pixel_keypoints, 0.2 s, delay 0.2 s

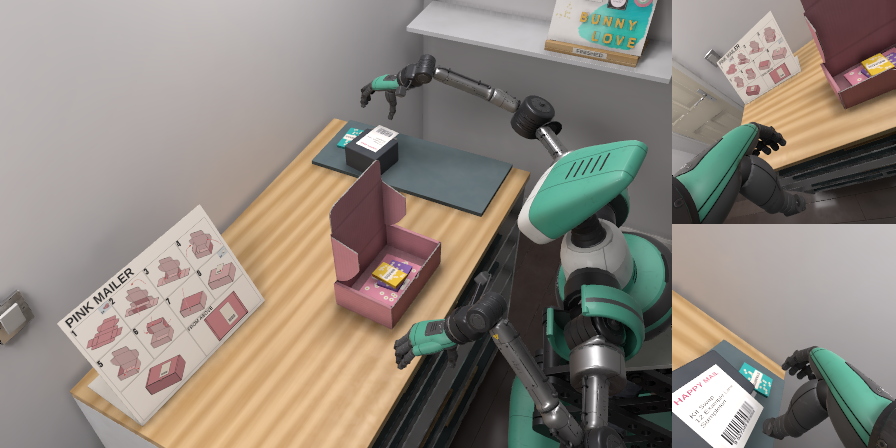R 125 -345 2043, -13 63 77, -85 -47 24, 75, tips 15 2 125, 21 92 125, 4 92 125, -13 93 122, -28 94 108. L 188 271 1376, 8 72 68, 95 15 -27, 77, tips 15 -1 125, 21 -93 126, 4 -93 125, -12 -93 121, -28 -95 107. Base. Camera 2173, -8 -72 -69

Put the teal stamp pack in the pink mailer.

R548280499553337499528319498t500500500i500500500r500500500l500500500 L592643499615706499568691499t500500500i499501500r500500500l500500500 B535476531
